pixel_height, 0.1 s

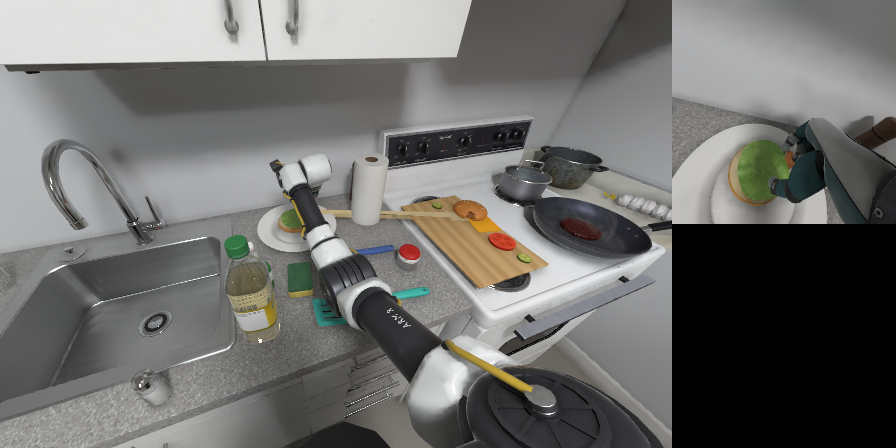R -116 465 684, -25 97 2, -3 -3 100, 27, tips 15 18 124, 15 76 126, 6 43 74, -10 40 66, -21 39 60. Base. Head -33 37. Camera 552, 1 63 78, 100 -2 0

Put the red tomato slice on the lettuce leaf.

R299201096500499500505t500494500i500505499m500500500r500500499l500500500 B500500500
